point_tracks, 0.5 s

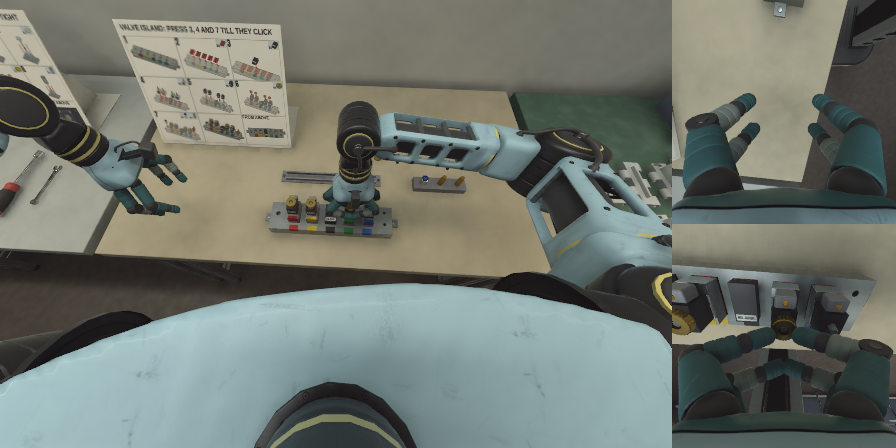R 36 -24 534, 0 53 85, 100 -2 1, 13, tips 19 -15 109, 19 15 109, -19 6 108, -19 -6 108. L -351 -64 472, 21 37 90, 7 92 -39, 58, tips 19 37 131, 19 -37 131, -19 -36 131, -19 37 131. Base. Camera 574, 0 -40 -92
0: (353.2, 177.2, 0.432)
1: (343.0, 213.0, 0.533)
2: (357.0, 212.7, 0.534)
3: (0.019, -0.015, 0.109)
4: (0.019, 0.015, 0.109)
5: (-0.019, 0.006, 0.108)
6: (-0.019, -0.006, 0.108)
10: (102.8, 156.4, 0.363)
11: (164.3, 209.3, 0.456)
12: (172.4, 177.3, 0.487)
13: (0.019, 0.037, 0.131)
14: (0.019, -0.037, 0.131)
15: (-0.019, -0.036, 0.131)
16: (-0.019, 0.037, 0.131)
base: (0.000, 0.000, 0.000)

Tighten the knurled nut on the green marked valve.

0: (352.3, 177.5, 0.435)
1: (340.3, 207.8, 0.542)
2: (345.8, 213.5, 0.536)
3: (0.019, -0.011, 0.107)
4: (0.019, 0.009, 0.106)
5: (-0.019, 0.003, 0.105)
6: (-0.019, -0.003, 0.105)
10: (102.9, 156.3, 0.363)
11: (164.4, 209.2, 0.457)
12: (172.5, 177.1, 0.487)
